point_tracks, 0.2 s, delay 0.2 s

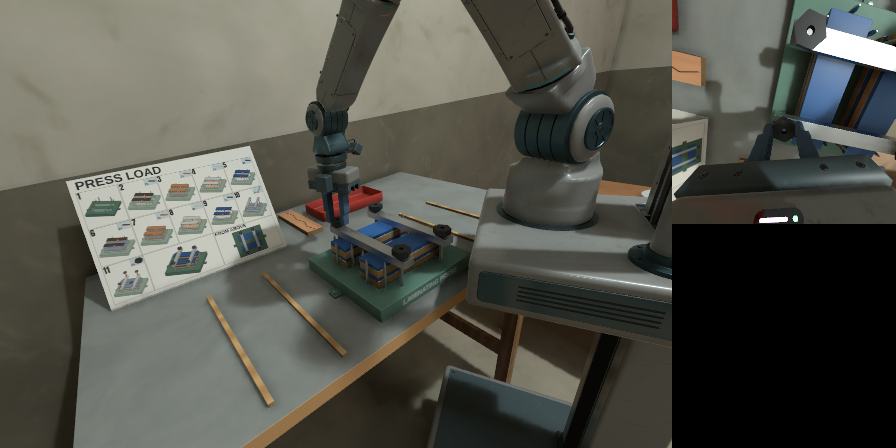R 3 -14 720, 10 91 41, 81 17 -57, 30. Base. Camera 404, -10 -90 -42
0: (331.1, 166.8, 0.671)
1: (327.9, 215.5, 0.735)
2: (345.3, 218.9, 0.706)
base: (0.000, 0.000, 0.000)

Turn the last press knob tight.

0: (330.6, 166.5, 0.671)
1: (332.6, 214.5, 0.735)
2: (340.1, 219.2, 0.705)
